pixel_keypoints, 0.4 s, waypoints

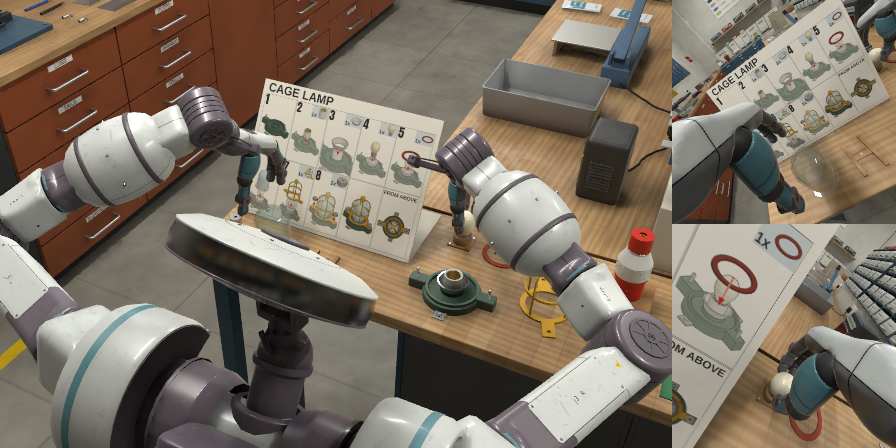R 269 -12 1602, 1 80 60, 46 -54 71, 36, tips 21 30 153, 34 86 154, 9 87 154. L -155 -68 1548, 1 79 61, -46 54 -70, 103, tips 21 4 154, 34 -119 155, 9 -119 154. Base. Camera 1021, -1 -80 -60

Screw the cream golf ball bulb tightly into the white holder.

R633408489624490493630473487t501517497i499492498m500492498 L419373500t500500500i500500500m500500500 B500500500
